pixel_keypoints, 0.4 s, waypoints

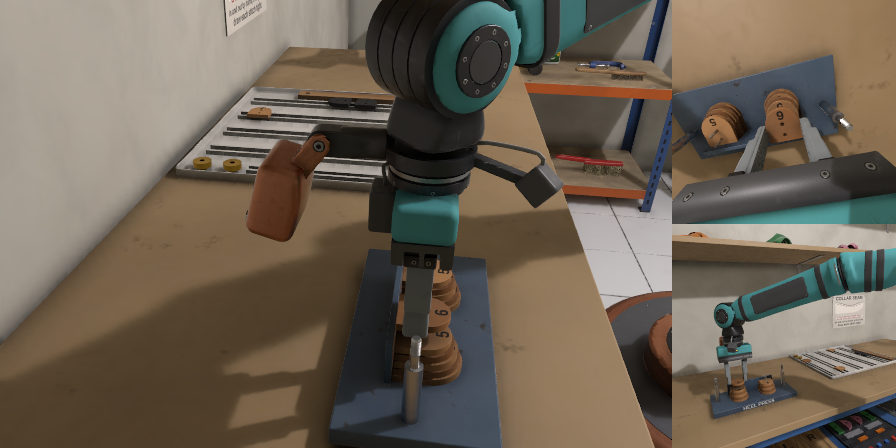R 72 71 549, -1 87 48, -16 48 -86, 44. Camera 1213, 1 -87 -48

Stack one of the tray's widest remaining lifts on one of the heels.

R590457513580609505578665520
